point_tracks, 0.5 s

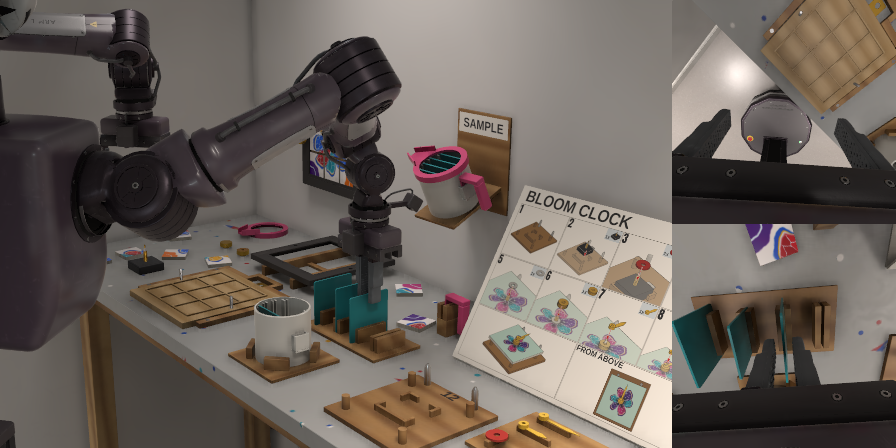R 55 115 1625, 1 96 28, 60 22 -77, 17. L -349 -68 1733, 0 96 28, 98 6 -21, 110. Base. Camera 652, 0 -96 -28
0: (368.6, 222.7, 1.591)
1: (361.2, 289.1, 1.640)
2: (375.4, 295.3, 1.611)
10: (133.6, 117.0, 1.700)
11: (172.2, 186.2, 1.720)
12: (103.4, 182.4, 1.747)
base: (0.000, 0.000, 0.000)

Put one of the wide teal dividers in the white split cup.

0: (368.3, 225.4, 1.592)
1: (364.0, 293.1, 1.634)
2: (371.7, 296.5, 1.618)
10: (133.5, 117.0, 1.699)
11: (172.2, 186.2, 1.720)
12: (103.3, 182.4, 1.747)
